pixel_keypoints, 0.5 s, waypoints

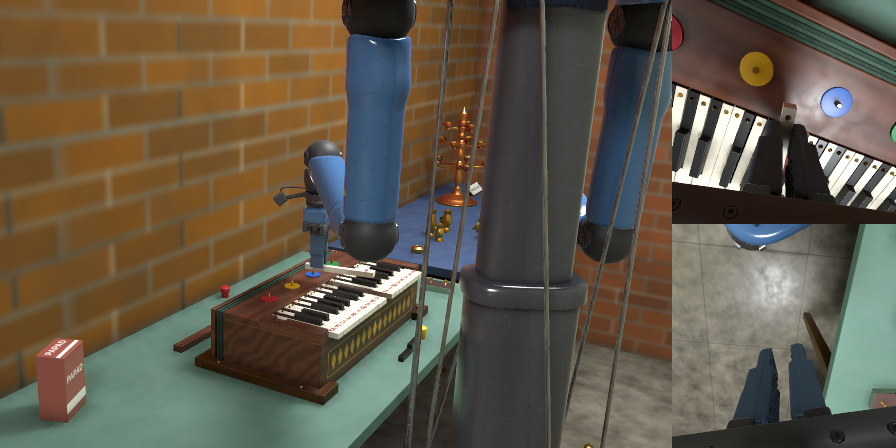R 412 72 1634, -4 96 27, -98 -10 20, 15. L -37 79 1587, -5 96 26, 28 -24 93, 10. Base. Camera 677, 4 -96 -27

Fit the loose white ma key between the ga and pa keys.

R690468500 L503481501503560498499564504 B500500500
